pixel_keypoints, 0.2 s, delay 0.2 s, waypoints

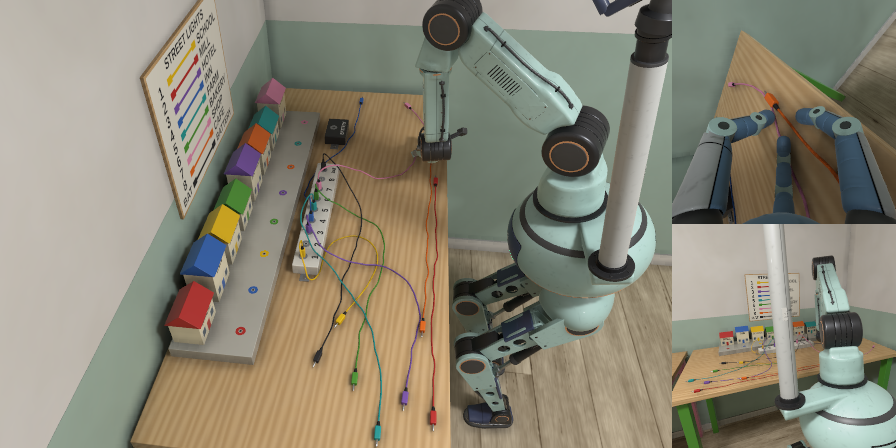R 283 -235 1695, 11 -15 98, -7 98 16, 31, tips 0 -21 147, 21 12 146, -22 12 147. Base. Camera 1790, -2 -72 -69

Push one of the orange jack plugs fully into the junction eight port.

R595367523594353521592382521t500500500i502506501m499506501 B500500500
